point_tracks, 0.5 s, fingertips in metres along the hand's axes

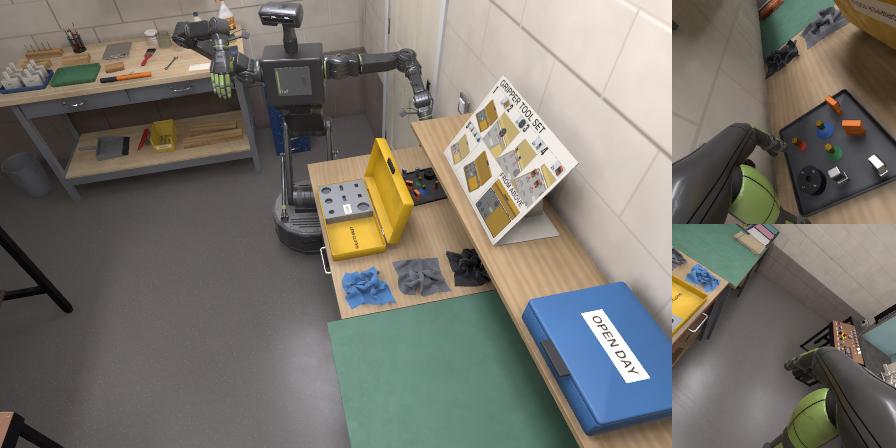R -423 -545 1763, 6 68 73, 0 73 -68, 96, tips 15 -12 123, 21 106 124, 4 106 125, -13 107 122, -28 104 102. L 410 -333 2001, 6 68 73, -36 -67 65, 83, tips 15 2 125, 23 -95 127, 6 -98 126, -10 -40 66, -21 -39 60. Base. Camera 1397, -6 -68 -73
0: (221.8, 57.9, 1.675)
1: (231.5, 79.1, 1.803)
2: (226.7, 94.3, 1.724)
3 thumb: (0.015, -0.012, 0.123)
4 index: (0.021, 0.106, 0.124)
5 middle: (0.004, 0.106, 0.125)
6 ring: (-0.013, 0.107, 0.122)
7 little: (-0.028, 0.104, 0.102)
10: (428.1, 127.2, 1.913)
11: (420.1, 143.1, 2.034)
12: (431.4, 155.9, 1.967)
13 thumb: (0.015, 0.002, 0.125)
14 index: (0.023, -0.095, 0.127)
15 middle: (0.006, -0.098, 0.126)
16 ring: (-0.010, -0.040, 0.066)
17 little: (-0.021, -0.039, 0.060)
base: (0.000, 0.000, 0.000)

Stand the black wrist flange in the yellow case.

0: (221.7, 57.9, 1.675)
1: (231.5, 79.2, 1.802)
2: (226.7, 94.3, 1.723)
10: (431.8, 135.3, 1.925)
11: (424.1, 151.1, 2.045)
12: (434.7, 163.3, 1.981)
13 thumb: (0.015, -0.005, 0.125)
14 index: (0.023, -0.097, 0.126)
15 middle: (0.006, -0.093, 0.125)
base: (0.000, 0.000, -0.001)
